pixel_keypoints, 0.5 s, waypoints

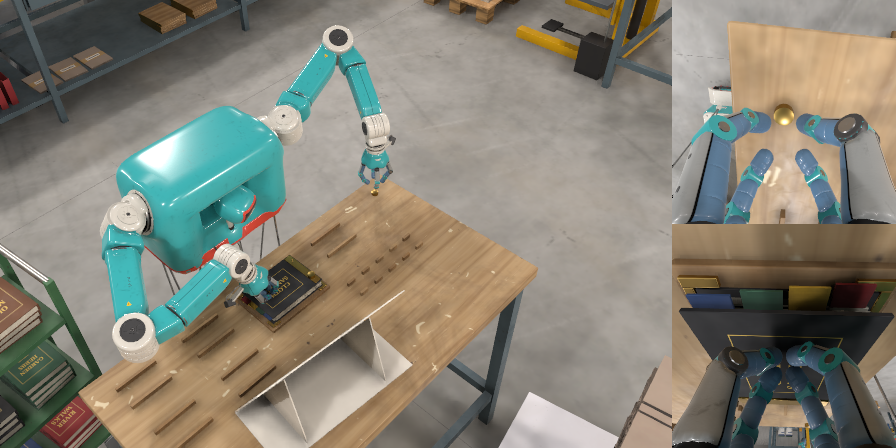R -186 185 1860, 34 44 83, -7 -87 49, 10, tips 0 -12 123, 12 0 123, 0 11 123, -12 0 123. L 124 -139 2163, 3 71 70, 99 -9 5, 32, tips 0 23 123, 23 0 123, 0 -22 123, -23 0 123. Base. Camera 1494, -4 -71 -71

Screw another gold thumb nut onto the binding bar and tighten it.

R412577502432611501431592503t500494503i506500503m500500501r500500500 L538408516545448515532451515t500495501i494500500m500504501r506500500 B500500500
